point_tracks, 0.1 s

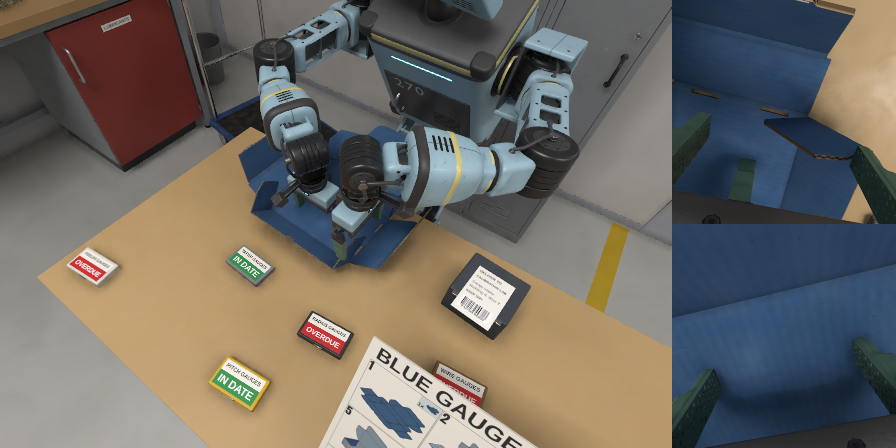R -43 -25 905, 5 53 84, -78 -50 37, 103. L 48 19 774, 3 55 84, -62 67 -41, 110. Base. Camera 712, 3 -62 -79
0: (311.7, 181.4, 0.803)
1: (337.3, 225.6, 0.882)
2: (297.9, 200.3, 0.927)
10: (359.4, 197.1, 0.674)
11: (338.8, 254.7, 0.747)
12: (376.4, 211.7, 0.801)
base: (0.000, 0.000, 0.000)

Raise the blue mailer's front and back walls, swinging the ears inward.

0: (312.0, 188.5, 0.815)
1: (336.1, 231.7, 0.895)
2: (297.6, 204.9, 0.939)
10: (365.6, 188.2, 0.677)
11: (347.5, 244.4, 0.758)
12: (384.5, 200.3, 0.803)
